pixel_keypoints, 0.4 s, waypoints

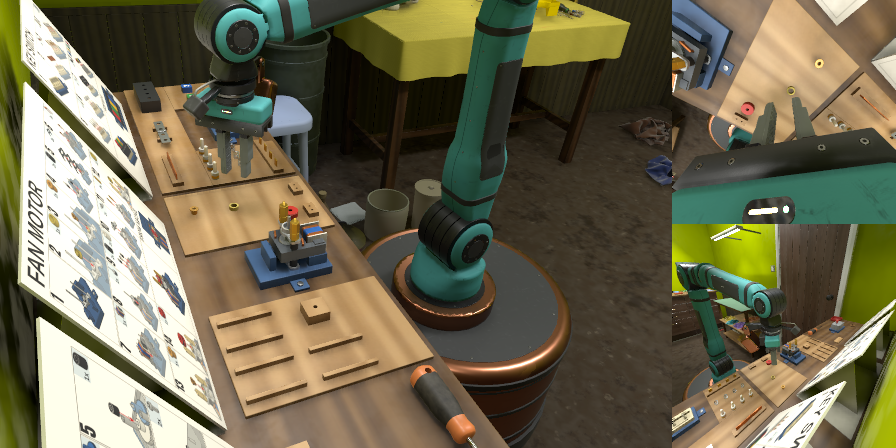R -164 -94 942, -6 82 56, -96 -21 20, 23. Camera 565, 7 -82 -57

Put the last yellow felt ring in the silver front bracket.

R395370557409467555386460554
